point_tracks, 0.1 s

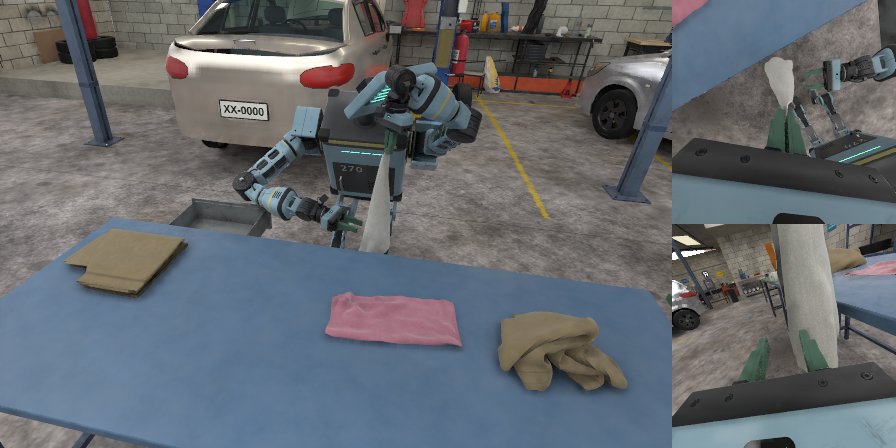R 76 7 1482, 90 30 -32, -43 46 -78, 42. L 162 -228 1250, -8 84 53, -62 -46 64, 2. Base. Camera 1588, 2 -86 -51
0: (326.5, 215.3, 1.520)
1: (359.1, 221.2, 1.506)
2: (352.5, 229.0, 1.458)
10: (394.2, 109.9, 1.186)
11: (385.4, 147.4, 1.257)
12: (390.4, 149.9, 1.243)
base: (0.000, 0.000, 0.000)

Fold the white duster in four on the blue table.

10: (394.2, 109.8, 1.186)
11: (385.6, 147.5, 1.256)
12: (390.2, 149.7, 1.243)
